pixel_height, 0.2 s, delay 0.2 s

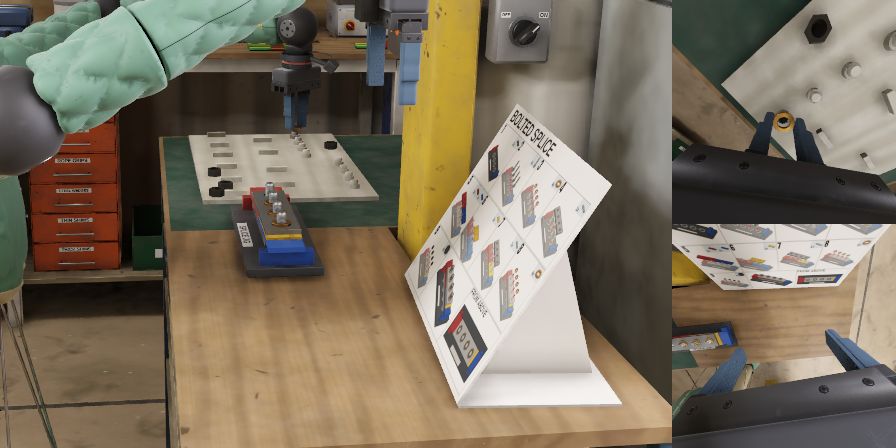R 73 250 1338, 0 100 0, 28 0 -96, 110. L -72 536 2400, 0 100 0, -64 0 -77, 28. Camera 581, 1 30 95, 100 -3 0

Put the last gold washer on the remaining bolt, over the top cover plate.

R389084331 L292116074500500500472
